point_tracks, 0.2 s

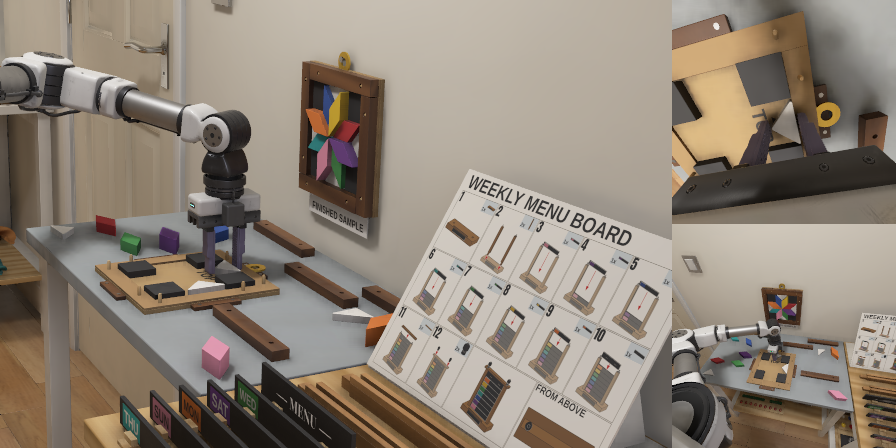R -187 66 1857, -4 96 28, 87 -10 49, 38. Base. Camera 598, 4 -96 -27
0: (223.5, 193.1, 1.823)
1: (206.4, 265.0, 1.842)
2: (238.5, 260.7, 1.871)
base: (0.000, 0.000, 0.000)

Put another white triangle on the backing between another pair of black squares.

0: (223.6, 188.1, 1.821)
1: (203.9, 260.4, 1.838)
2: (241.0, 255.6, 1.871)
